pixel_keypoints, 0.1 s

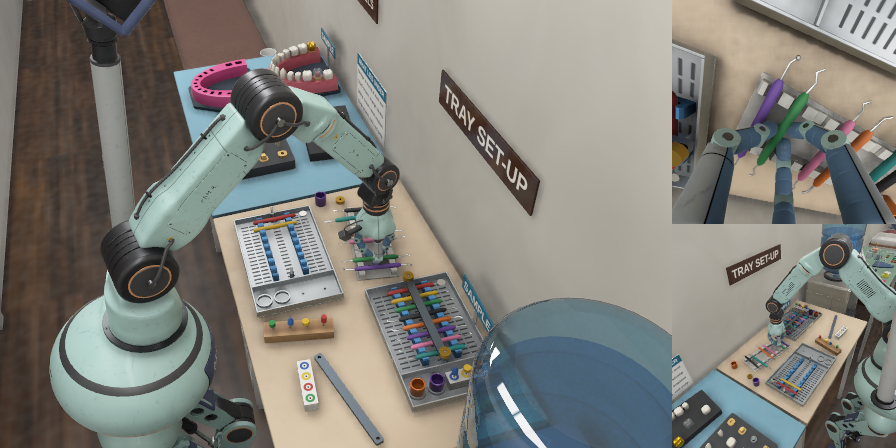R 93 74 1611, 2 74 68, -10 -67 73, 12, tips 0 -17 147, 11 6 146, -11 6 146. Base. Camera 1168, -2 -74 -67

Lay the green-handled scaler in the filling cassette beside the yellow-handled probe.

R539487498539547500537538495t500507497i496495498m505495498 B500500500
